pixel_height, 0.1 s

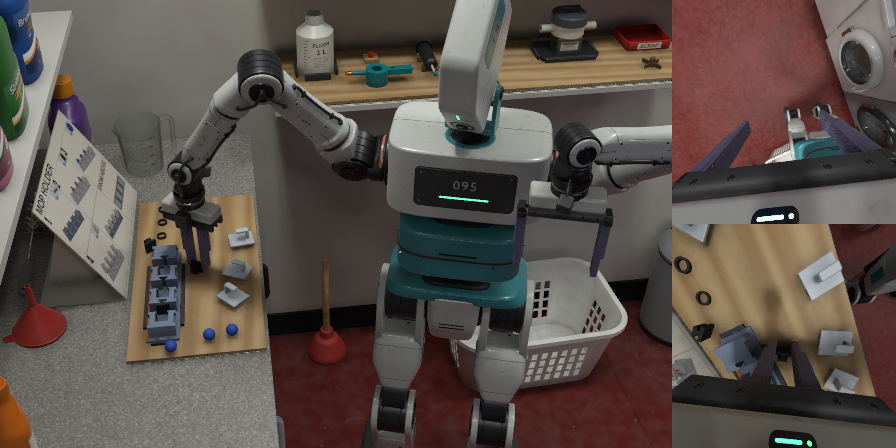R -329 1276 1532, 0 100 0, 90 0 -43, 27. L 394 1030 1220, 0 100 0, -98 0 19, 128. Base. Camera 1312, -1 61 79, 100 1 0

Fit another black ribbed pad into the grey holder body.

R198258042500504500473 B500500500
